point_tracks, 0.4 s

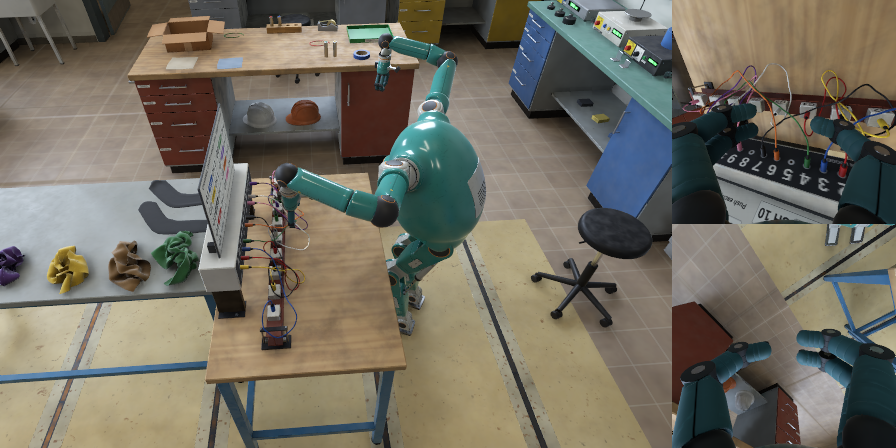R 233 -680 2141, 1 71 71, -44 64 -63, 25, tips 0 -21 130, 12 20 130, -12 20 131. L -144 -36 1460, -1 46 89, -2 89 -46, 54, tips 0 36 133, 12 -35 135, -12 -35 135. Base. Camera 1300, -1 -71 -70
0: (383.2, 64.5, 2.056)
1: (383.0, 85.8, 2.155)
2: (379.7, 89.6, 2.127)
3: (0.000, -0.021, 0.130)
4: (0.012, 0.020, 0.130)
5: (-0.012, 0.020, 0.131)
10: (289.8, 194.4, 1.353)
11: (292.2, 222.1, 1.443)
12: (293.5, 203.1, 1.477)
13: (0.000, 0.036, 0.133)
14: (0.012, -0.035, 0.135)
15: (-0.012, -0.035, 0.135)
base: (0.000, 0.000, 0.000)

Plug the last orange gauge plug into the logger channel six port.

0: (383.1, 64.5, 2.056)
1: (383.0, 85.7, 2.155)
2: (379.7, 89.6, 2.127)
5: (-0.012, 0.021, 0.130)
10: (310.0, 196.7, 1.347)
11: (311.6, 224.2, 1.437)
12: (312.5, 205.0, 1.471)
13: (0.000, 0.036, 0.134)
14: (0.012, -0.036, 0.135)
